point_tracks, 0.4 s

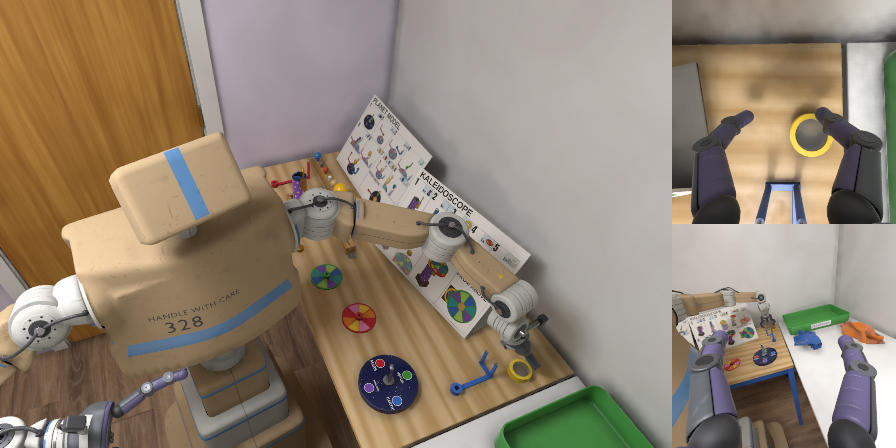R -245 309 698, 98 -6 20, 16 82 -54, 126, tips 0 -74 146, 0 74 147. L 488 332 1183, 44 48 76, 40 65 -65, 73, tips 0 45 146, 0 -44 146. Base. Camera 1098, 2 -71 -70
0: (92.7, 434.3, 0.675)
1: (177.9, 374.8, 0.738)
2: (175.3, 475.4, 0.659)
3: (0.000, -0.074, 0.146)
4: (0.000, 0.074, 0.147)
10: (514.3, 335.9, 1.093)
11: (532.9, 364.4, 1.153)
12: (509.3, 335.1, 1.213)
13: (0.000, 0.045, 0.146)
14: (0.000, -0.044, 0.146)
base: (0.000, 0.000, 0.000)

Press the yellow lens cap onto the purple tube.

0: (92.5, 434.3, 0.675)
1: (177.7, 374.7, 0.738)
2: (175.1, 475.3, 0.659)
10: (514.8, 346.2, 1.073)
11: (533.8, 374.7, 1.133)
12: (509.6, 344.3, 1.193)
13: (0.000, 0.045, 0.145)
